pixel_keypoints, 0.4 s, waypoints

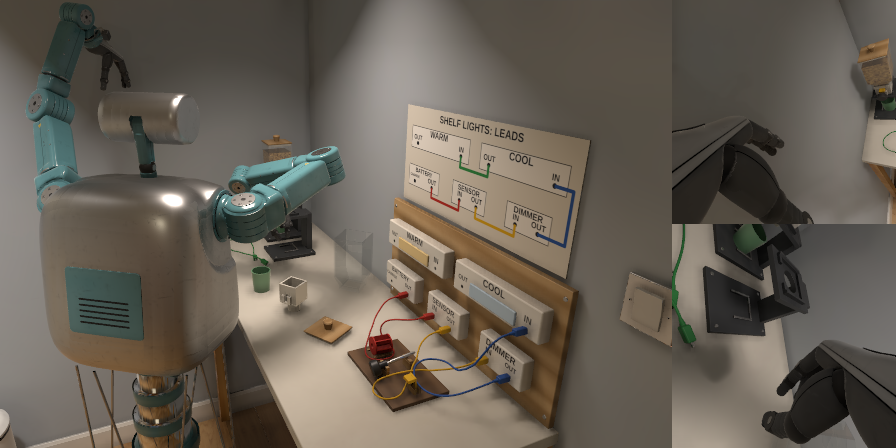R -168 35 1565, 31 95 5, 58 -23 78, 13, tips 16 27 124, 16 67 125, 6 43 74. L -688 -433 1548, 0 94 34, -21 33 -92, 96, tips 15 12 123, 21 -106 124, 4 -106 125. Base. Camera 706, 0 -94 -34

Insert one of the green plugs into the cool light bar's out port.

R417483574424536577429533570t500500500i499500500m500500500 L274231500268294500291290500 B500500500
